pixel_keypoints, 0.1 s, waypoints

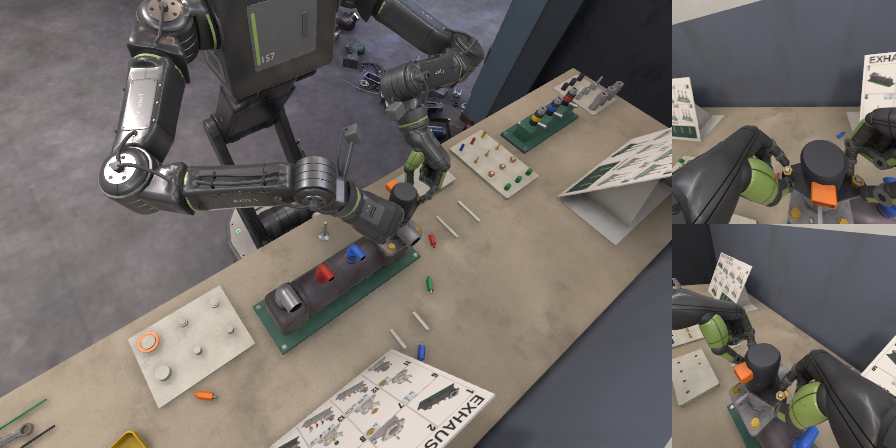R 93 -12 731, 12 13 98, 91 38 -17, 5, tips 16 32 124, 16 61 125, 6 44 66, -9 41 59, -22 39 53. L 171 -63 768, -23 81 54, -91 -38 17, 4, tips 13 -34 124, 16 -62 125, 7 -44 65, -10 -41 58, -21 -41 52. Base. Camera 821, 6 -53 -85

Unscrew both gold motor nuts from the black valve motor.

R544474501537485502552494500t500497500i500503500m500500502r499499504l501500502 L602376500573450502585458500t500500500i500500500m500500500r500500500l500500500 B501500500
